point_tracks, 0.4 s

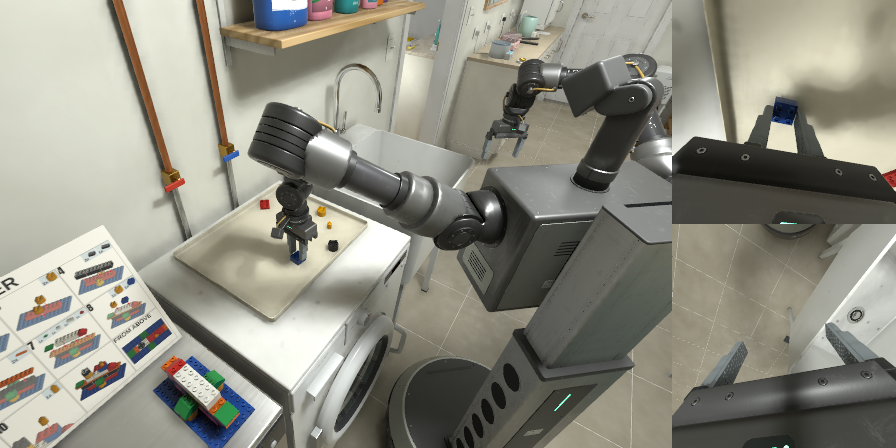R 588 -250 1269, -3 77 63, -99 7 -14, 110. L -107 79 998, -3 77 63, -76 -43 49, 31. Base. Camera 733, 3 -77 -63
0: (510.7, 121.3, 1.193)
1: (515.6, 152.5, 1.278)
2: (482.1, 154.0, 1.260)
10: (295.1, 217.8, 0.922)
11: (290.6, 246.9, 1.011)
12: (303.3, 255.4, 0.986)
base: (0.000, 0.000, 0.000)

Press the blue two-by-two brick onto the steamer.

0: (510.6, 121.3, 1.193)
1: (515.6, 152.5, 1.278)
2: (482.0, 154.0, 1.260)
10: (295.2, 218.0, 0.923)
11: (294.3, 249.6, 1.004)
12: (299.3, 252.9, 0.994)
